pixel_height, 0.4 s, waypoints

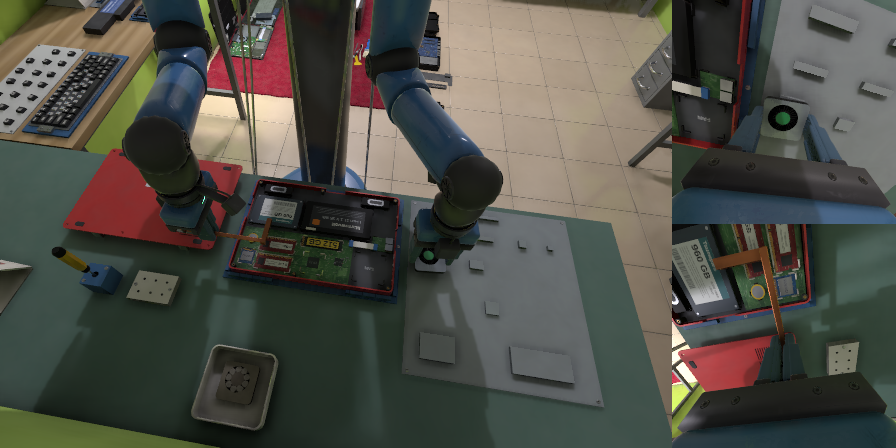R -226 567 324, 0 100 0, -15 0 -99, 7. L 190 602 295, 0 100 0, 100 0 -7, 57. Base. Camera 633, 1 86 52, 100 -2 0

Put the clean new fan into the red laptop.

R207230066500500500493 L398254052500500500490 B500500500
